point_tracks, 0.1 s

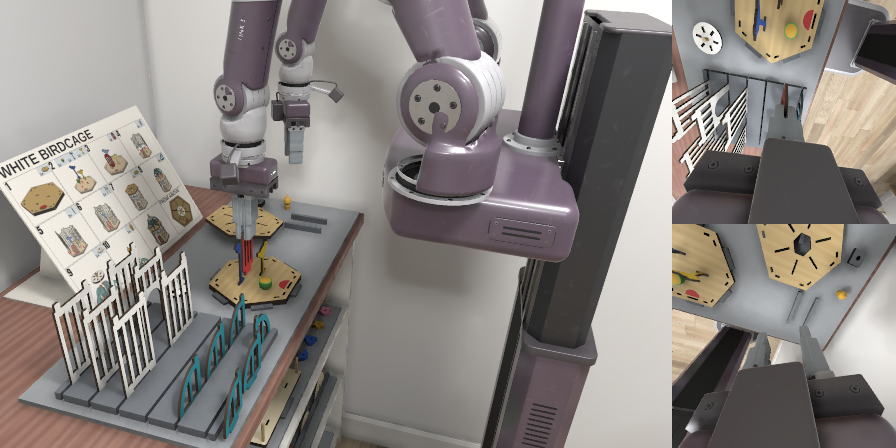R -91 -151 1187, -5 89 46, -25 -46 85, 40. L -148 9 904, -5 89 45, 96 16 -22, 3. Base. Camera 625, 4 -89 -46
0: (293.2, 97.6, 1.132)
1: (295.0, 157.9, 1.162)
2: (289.9, 148.1, 1.213)
10: (242.9, 159.6, 0.850)
11: (251.4, 229.9, 0.902)
12: (238.4, 227.7, 0.907)
base: (0.000, 0.000, 0.000)

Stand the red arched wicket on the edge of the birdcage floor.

0: (293.4, 97.6, 1.132)
1: (295.1, 157.9, 1.162)
2: (290.0, 148.1, 1.213)
10: (264.5, 151.6, 0.891)
11: (271.3, 218.9, 0.943)
12: (260.2, 217.1, 0.948)
